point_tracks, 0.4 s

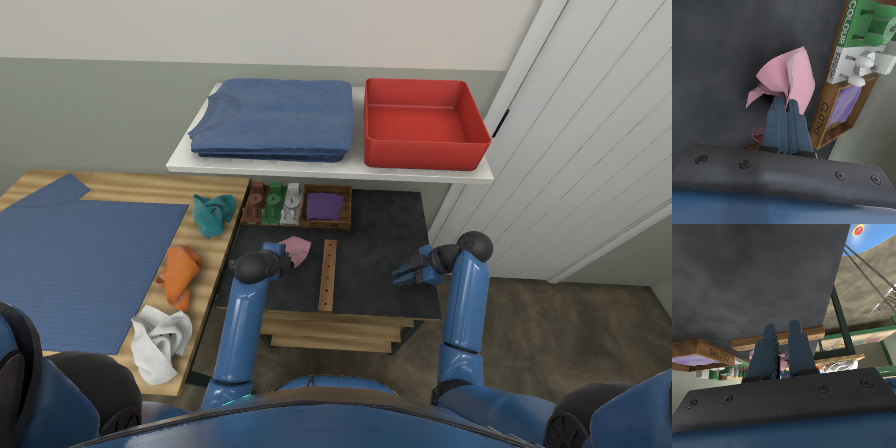R 177 151 759, -60 44 67, -5 81 -58, 15. L -159 97 814, 10 -1 99, 14 -99 -3, 3. Head 3 54. Camera 794, 0 -58 -81
0: (434.4, 262.2, 0.679)
1: (397.7, 271.0, 0.769)
2: (398.7, 282.7, 0.748)
10: (268.5, 261.3, 0.694)
11: (282.8, 251.4, 0.813)
12: (281.8, 259.0, 0.814)
head: (0.051, 0.950)

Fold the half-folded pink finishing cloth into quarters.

10: (270.8, 269.8, 0.696)
11: (283.1, 260.9, 0.816)
12: (282.5, 267.5, 0.816)
head: (0.053, 0.949)
